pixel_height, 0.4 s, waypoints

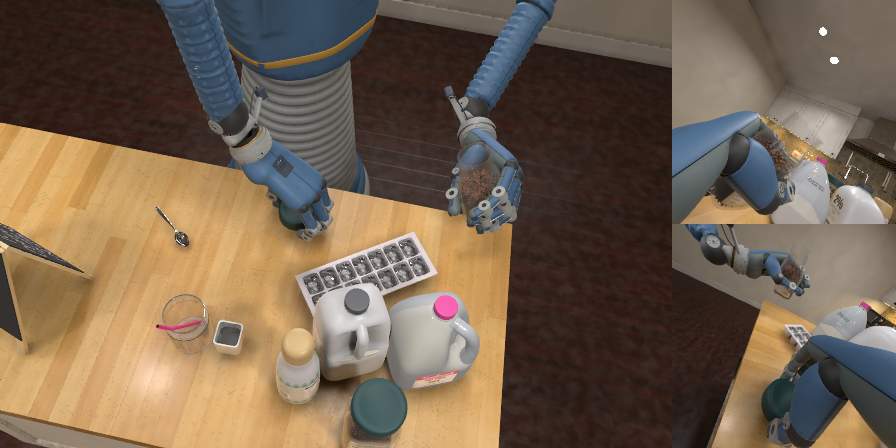R -26 1209 757, 0 100 1, 88 0 -48, 74, tips 27 22 198, 37 123 200, 7 121 200, -22 115 194. L 333 1076 684, -53 17 -83, -73 41 55, 20, tips 27 -49 196, 37 -101 197, 8 -89 198, -22 -100 193. Camera 1246, 4 86 51, 100 -5 0

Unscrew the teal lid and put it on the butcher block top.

R297211029500500500485t502533495i499479496m501487497r500500500 L466209171500500500485t503476493i499512497m500506497r500502500
